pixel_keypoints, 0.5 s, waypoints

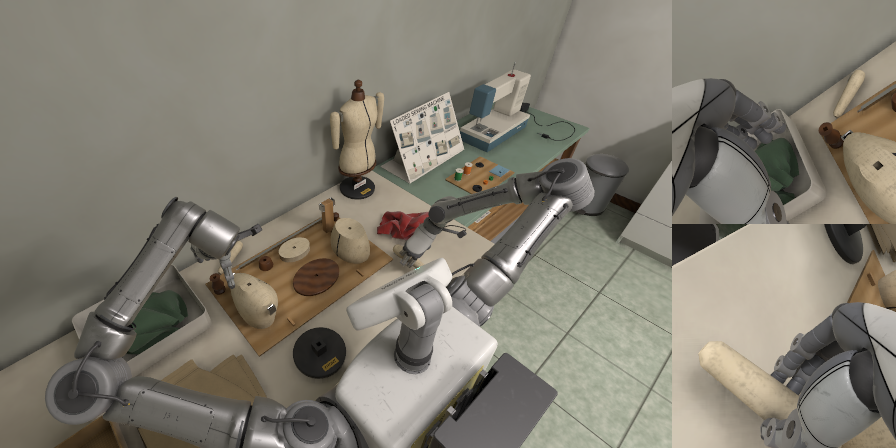R 266 121 1326, -9 45 89, -70 60 -38, 27, tips 15 30 134, 26 72 137, 7 74 137, -11 43 72. L -288 110 953, 3 73 68, 66 50 -56, 104, tips 9 10 133, 25 -112 135, 6 -113 135, -11 -113 131. Base. Camera 1063, -3 -73 -69

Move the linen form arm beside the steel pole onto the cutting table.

R590535514581552509576561512t503518495i498491497m500493498r500499499 L373513500398585500374544500 B500500500
